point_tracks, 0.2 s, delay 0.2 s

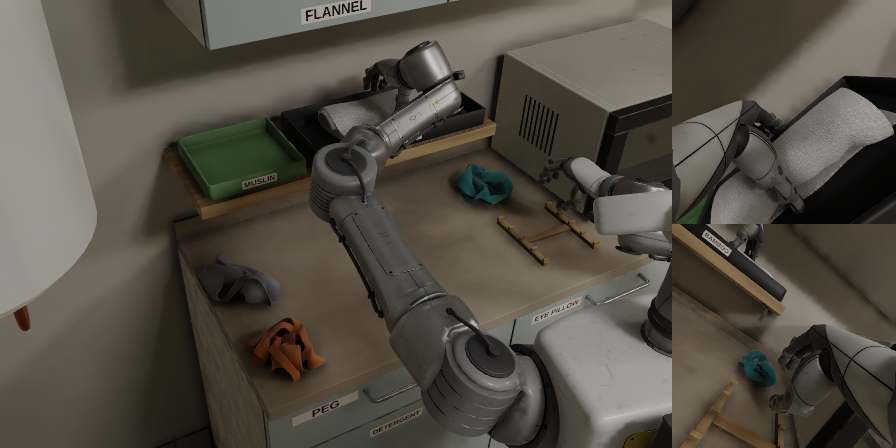R 479 -70 1516, -26 34 90, -37 -90 23, 50, tips 13 18 134, 25 84 135, 7 84 135, -12 84 131. L 116 -264 1511, -16 59 79, 34 78 -52, 104, tips 9 10 133, 25 -111 135, 7 -112 136, -12 -113 131. Base. Camera 996, -1 -80 -61
0: (584.6, 169.0, 1.408)
1: (559.6, 205.4, 1.508)
2: (545.6, 177.3, 1.524)
3: (0.013, 0.018, 0.134)
4: (0.025, 0.084, 0.135)
5: (0.007, 0.084, 0.135)
6: (-0.012, 0.084, 0.131)
10: (400.3, 60.0, 1.417)
11: (398.6, 122.5, 1.479)
12: (377.2, 83.5, 1.544)
13: (0.009, 0.010, 0.133)
14: (0.025, -0.111, 0.135)
15: (0.007, -0.112, 0.136)
16: (-0.012, -0.113, 0.131)
base: (0.000, 0.000, 0.000)

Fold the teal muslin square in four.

0: (584.7, 169.0, 1.408)
1: (559.7, 205.4, 1.508)
2: (545.6, 177.3, 1.524)
3: (0.014, 0.018, 0.134)
6: (-0.012, 0.085, 0.131)
10: (404.6, 56.2, 1.394)
11: (399.7, 117.1, 1.470)
12: (379.2, 73.3, 1.522)
13: (0.009, 0.011, 0.132)
14: (0.025, -0.113, 0.135)
15: (0.007, -0.113, 0.135)
16: (-0.012, -0.114, 0.130)
